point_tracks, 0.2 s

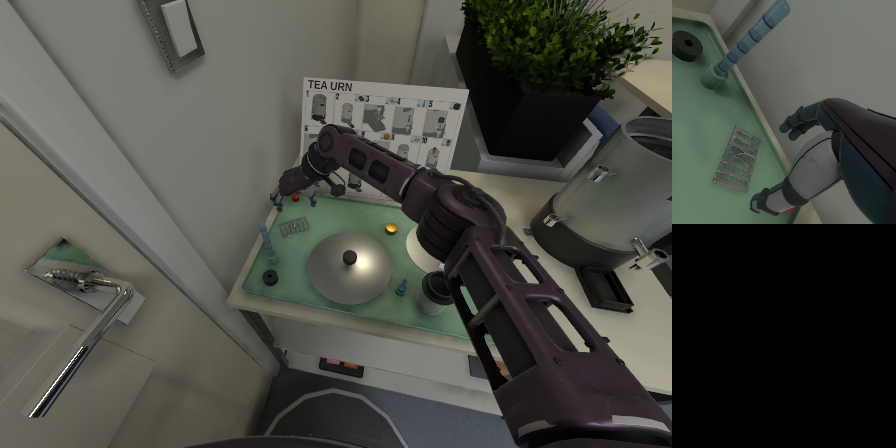R -97 -47 618, -3 49 87, -99 9 -9, 68, tips 13 -1 105, 20 80 105, 5 80 105, -8 34 55, -18 33 50. Base. Head 11 50. Camera 526, 0 -65 -76
0: (289.4, 171.1, 0.514)
1: (313.5, 202.3, 0.622)
2: (277.3, 205.4, 0.614)
3: (0.013, -0.001, 0.105)
4: (0.020, 0.080, 0.105)
5: (0.005, 0.080, 0.105)
6: (-0.008, 0.034, 0.055)
7: (-0.018, 0.033, 0.050)
base: (0.000, 0.000, 0.000)
head: (0.195, 0.868)

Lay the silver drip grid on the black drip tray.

0: (285.9, 175.7, 0.528)
1: (309.7, 204.3, 0.638)
2: (274.4, 208.9, 0.628)
3: (0.013, -0.002, 0.105)
5: (0.005, 0.079, 0.105)
